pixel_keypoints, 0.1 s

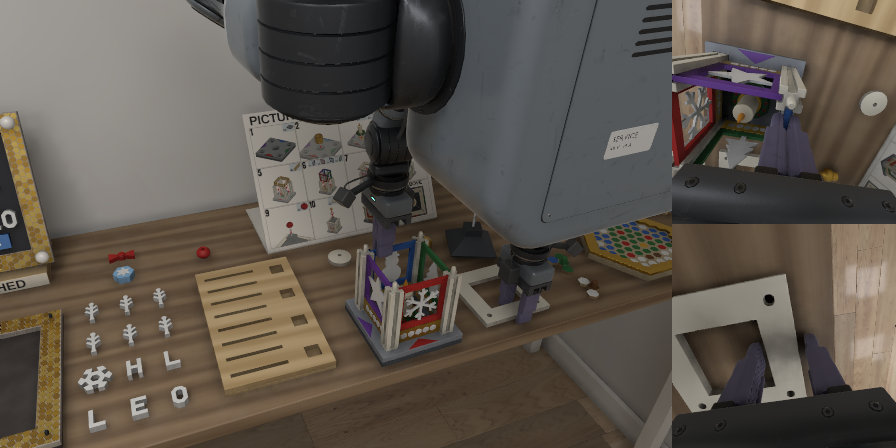R 342 159 1097, -2 83 55, 38 52 -77, 44. L 83 42 1024, -1 83 55, -39 -51 77, 5. Base. Camera 749, 2 -83 -55

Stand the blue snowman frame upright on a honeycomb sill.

R689548500671613491683633509 L550447500540525506551543494 B500500500
